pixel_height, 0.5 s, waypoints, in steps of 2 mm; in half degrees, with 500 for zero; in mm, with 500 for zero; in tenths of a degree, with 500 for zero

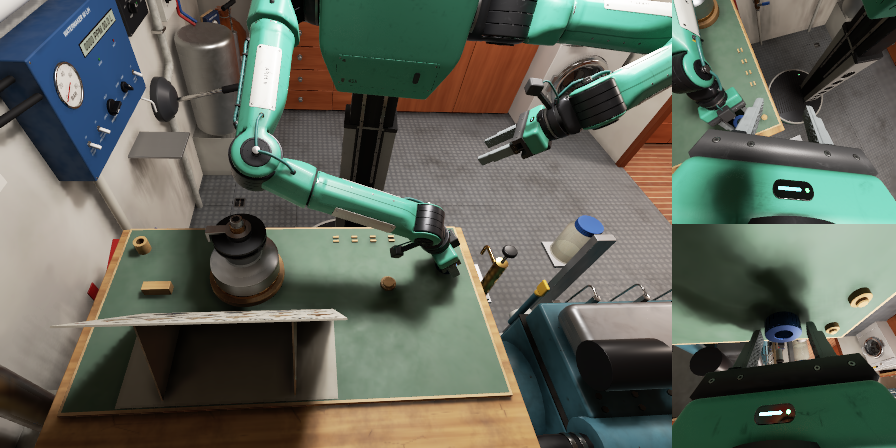R 327 751 533, 50 85 17, -31 0 95, 64. L 365 490 649, -58 76 29, 45 -1 89, 59. Base. Camera 1685, 4 76 65, 100 -6 0

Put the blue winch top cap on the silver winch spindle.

R446260467500500500473 L488149598500501500500 B500500500
